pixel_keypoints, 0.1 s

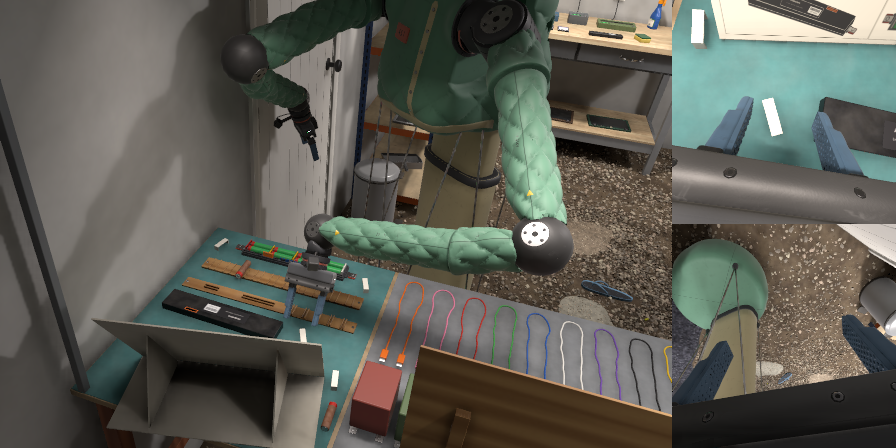R -93 -270 2002, 19 71 68, -36 -59 72, 110. L -82 221 1328, -24 97 -4, -94 -22 24, 60. Base. Camera 1004, 6 -82 -57

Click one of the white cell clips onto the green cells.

R466345500 L480570481451627506477650494 B500500500
